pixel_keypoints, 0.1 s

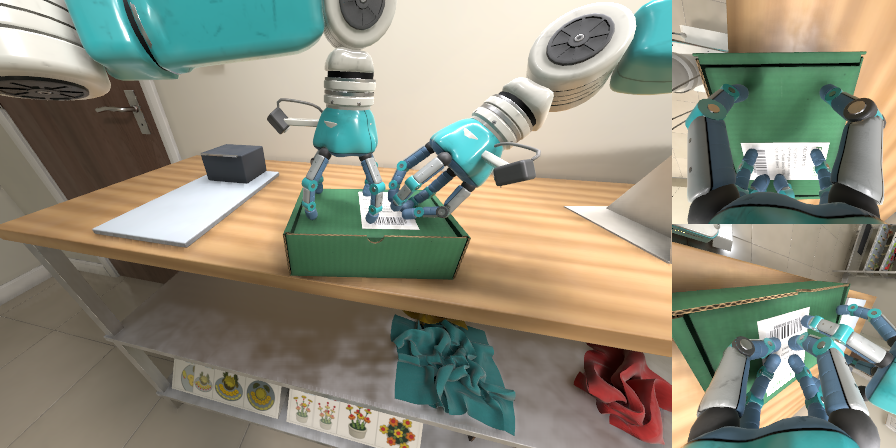R 96 -28 320, -65 62 45, -50 -79 36, 16, tips 0 -14 122, 16 0 123, 0 16 123, -15 0 123. L 9 -37 341, -4 83 55, -67 -43 60, 100, tips 0 57 123, 56 0 123, 0 -57 123, -57 0 123. Base. Head 12 32. Camera 233, 0 -85 -53

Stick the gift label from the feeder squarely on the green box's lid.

R650382460577500460559465469t500494502i500500500m500500500r497500501 L512345527481451513533496515t500500500i500500500r498500501
